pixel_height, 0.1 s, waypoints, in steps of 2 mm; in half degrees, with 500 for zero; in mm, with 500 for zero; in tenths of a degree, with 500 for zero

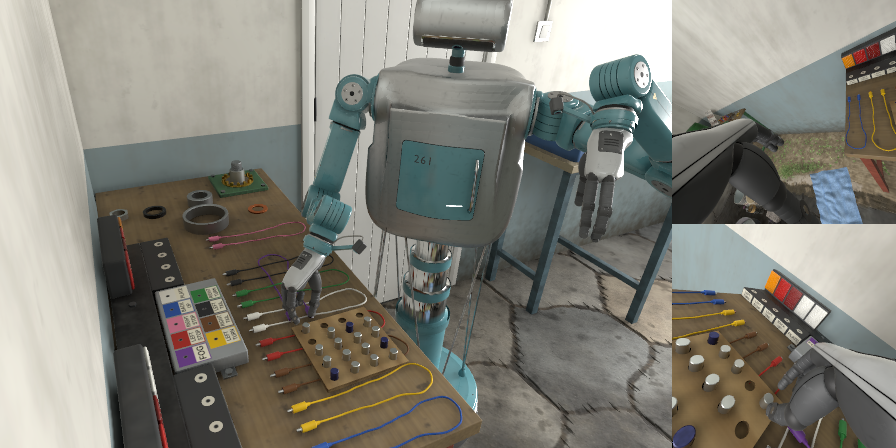R -49 678 820, 8 99 -15, -77 -3 -64, 12, tips 15 28 124, 16 67 125, 6 43 74. L 413 363 705, 0 100 0, 30 0 95, 96, tips 15 12 123, 21 -106 124, 4 -106 125. Base. Camera 1578, 1 49 87, 100 -3 0

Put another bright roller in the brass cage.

R305323440500500500499t500501500i500500500m500499499 L583213608 B500500500
